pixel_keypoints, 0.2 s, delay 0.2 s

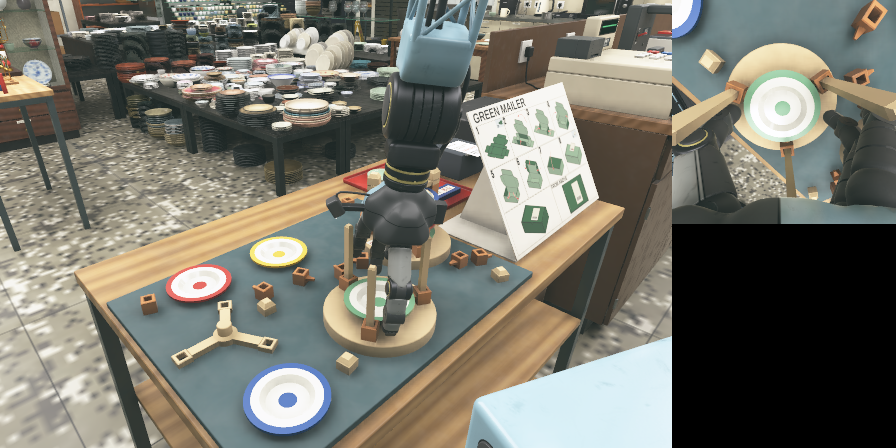R 72 98 694, -11 87 49, -7 -49 87, 115, tips 0 -72 177, 30 105 172, 0 66 178, -30 103 172. Camera 480, 0 -88 -47

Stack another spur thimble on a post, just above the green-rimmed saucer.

R551402511554545519529480506t500499499i500520485m500493500r500522484
